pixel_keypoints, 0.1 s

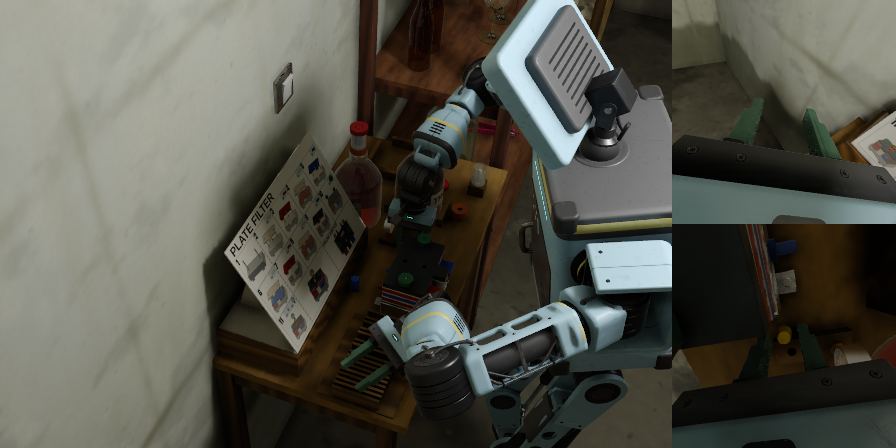R 184 54 2083, -4 79 61, -95 -23 23, 34. L 37 297 1619, -82 57 -4, -47 -62 63, 50. Base. Camera 1544, 0 -71 -71

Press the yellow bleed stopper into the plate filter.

R575476502581536502561529502 L567670500 B500500500
